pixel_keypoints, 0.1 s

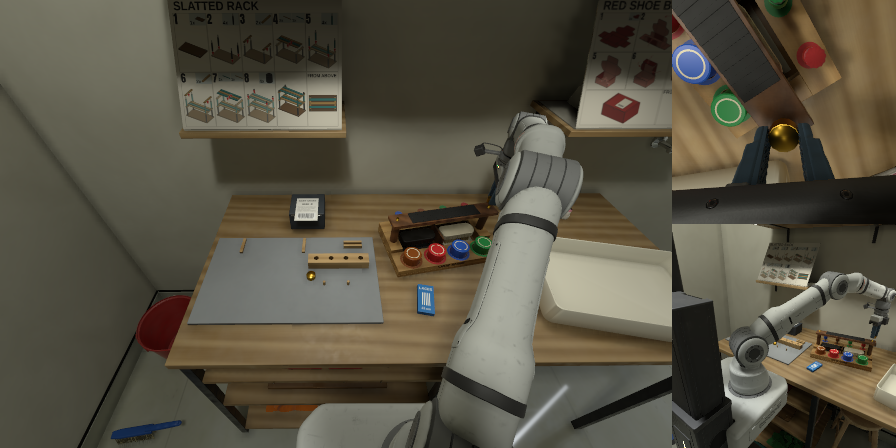R 478 -80 889, 0 72 69, 29 -66 69, 25. Base. Head 0 44. Camera 733, 0 -72 -69

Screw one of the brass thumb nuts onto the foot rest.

R671410502656465505654455498
